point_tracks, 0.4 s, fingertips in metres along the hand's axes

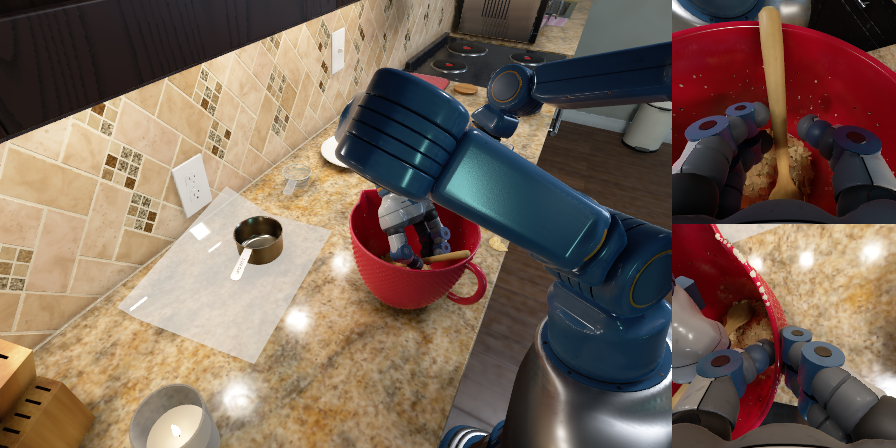R 189 -56 725, -44 71 55, 50 -31 80, 0, tips 0 -17 115, 15 4 118, -15 7 119. L 147 52 648, 38 92 -4, -76 29 -58, 22, tips 0 23 116, 15 -21 117, -15 -21 118. Camera 1491, 1 -75 -66
0: (476.0, 141.4, 0.658)
1: (433.5, 195.0, 0.717)
2: (436.6, 192.3, 0.733)
3 thumb: (0.000, -0.017, 0.115)
4 index: (0.015, 0.004, 0.118)
5 middle: (-0.015, 0.007, 0.119)
10: (394.6, 188.6, 0.653)
11: (414.2, 258.0, 0.636)
12: (429.7, 249.8, 0.660)
13 thumb: (0.000, 0.023, 0.116)
14 index: (0.015, -0.021, 0.117)
15 middle: (-0.015, -0.021, 0.118)

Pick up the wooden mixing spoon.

0: (476.2, 141.4, 0.659)
1: (433.6, 194.9, 0.717)
2: (436.7, 192.3, 0.733)
3 thumb: (0.000, -0.007, 0.109)
4 index: (0.014, 0.005, 0.118)
5 middle: (-0.015, -0.002, 0.114)
10: (394.0, 189.3, 0.651)
11: (416.5, 257.6, 0.638)
12: (428.4, 250.7, 0.657)
13 thumb: (0.000, 0.018, 0.116)
14 index: (0.015, -0.016, 0.117)
15 middle: (-0.015, -0.015, 0.118)
